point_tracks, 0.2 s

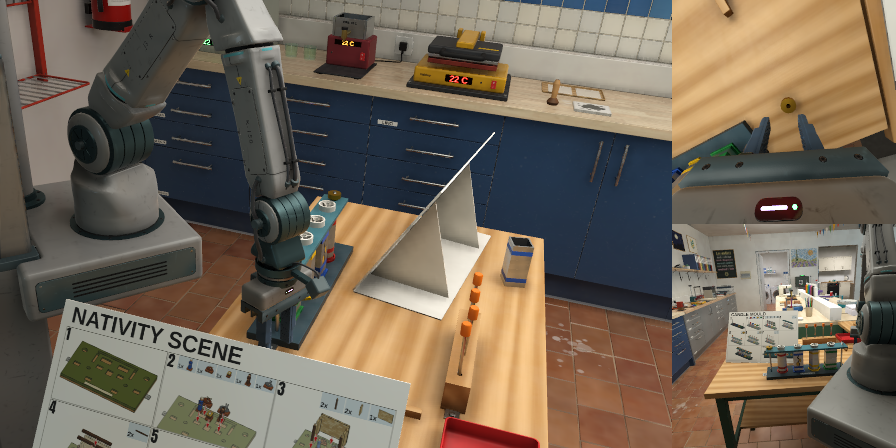R -96 188 1024, -7 89 44, -63 30 -71, 39. Base. Camera 714, 8 -89 -45
0: (277.0, 276.1, 0.970)
1: (287.5, 332.3, 1.045)
2: (261.5, 348.5, 1.002)
base: (0.000, 0.000, 0.000)

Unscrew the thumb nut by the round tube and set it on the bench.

0: (282.3, 239.4, 0.967)
1: (293.7, 299.2, 1.040)
2: (265.3, 312.4, 1.001)
